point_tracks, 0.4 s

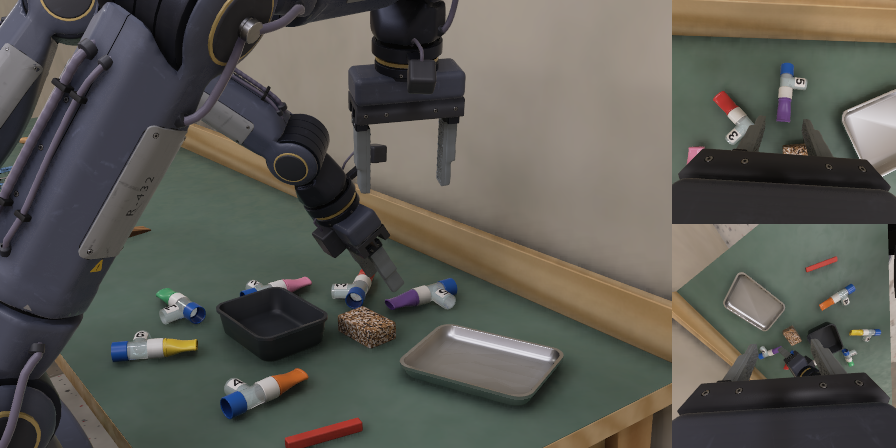R 73 -51 901, 2 86 51, -99 10 -13, 76. L 62 68 1145, 49 71 50, 48 26 -84, 52. Camera 509, -5 -94 -33
0: (405.5, 68.0, 0.840)
1: (446.4, 170.8, 0.907)
2: (359.0, 179.3, 0.894)
10: (337.8, 209.0, 1.084)
11: (394.9, 281.2, 1.114)
12: (366.9, 264.5, 1.175)

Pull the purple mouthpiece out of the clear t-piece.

0: (406.0, 68.2, 0.840)
1: (446.8, 171.0, 0.907)
2: (359.4, 179.5, 0.895)
10: (355.1, 234.6, 1.107)
11: (410.5, 304.7, 1.138)
12: (382.3, 287.1, 1.198)
